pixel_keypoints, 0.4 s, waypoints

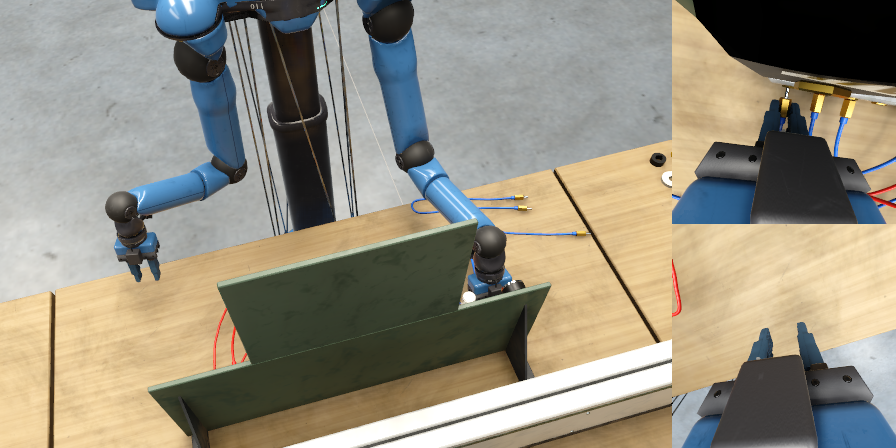R -486 131 1579, 7 76 64, -100 9 0, 37. L 385 224 1530, 15 82 56, -97 24 -10, 15. Base. Camera 1473, -6 -57 -82

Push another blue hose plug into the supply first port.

L653583495650639496657636495
